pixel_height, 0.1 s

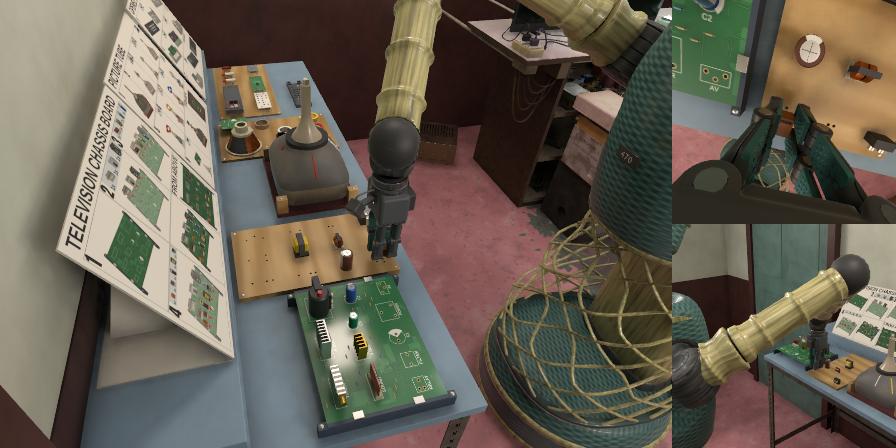R 102 615 649, 0 100 -1, -24 1 97, 15. Camera 658, 1 65 76, 100 -2 0

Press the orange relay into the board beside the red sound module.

R385246063500515500485
